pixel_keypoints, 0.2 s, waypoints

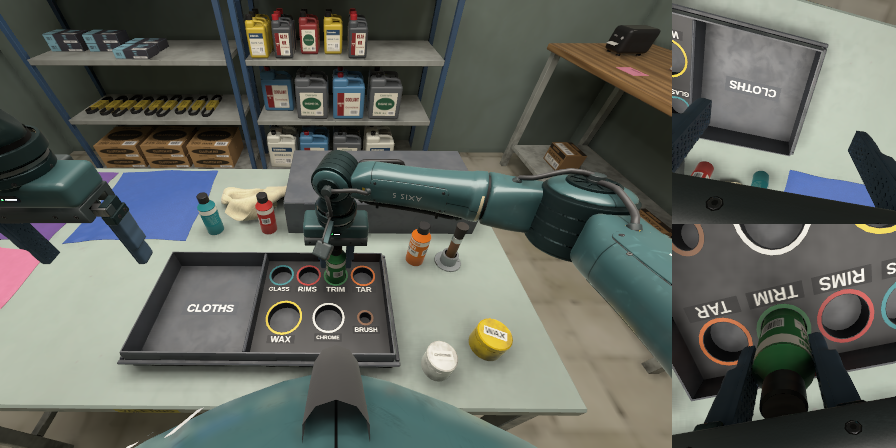R 0 75 581, 0 70 71, -100 -1 0, 39. L -303 35 359, 0 71 71, -100 0 0, 110. Base. Head 0 45. Camera 539, 0 -71 -71

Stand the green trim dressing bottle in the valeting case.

R499493507512556506486555506 L184421500 B500500500 E500499
